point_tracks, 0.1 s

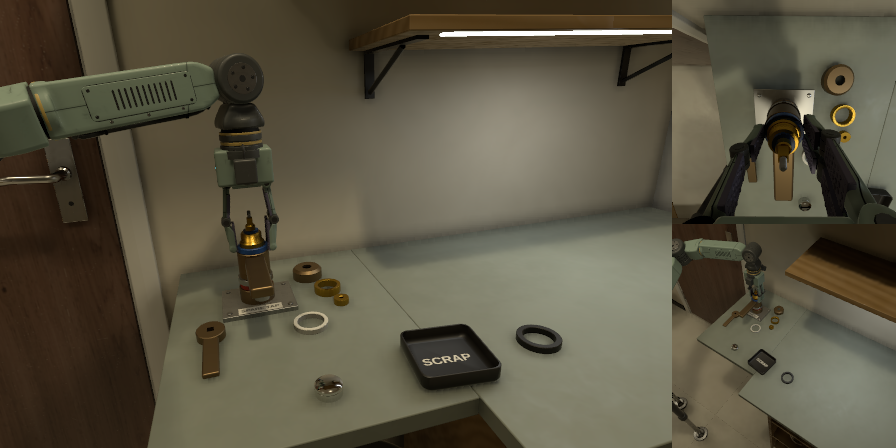R -138 23 672, 4 95 31, 96 -12 25, 47. Camera 339, -4 -95 -31
0: (242.9, 164.4, 0.635)
1: (229.7, 239.9, 0.664)
2: (271.4, 234.6, 0.681)

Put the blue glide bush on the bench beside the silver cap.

0: (242.5, 161.2, 0.633)
1: (231.2, 236.8, 0.663)
2: (269.5, 232.0, 0.679)
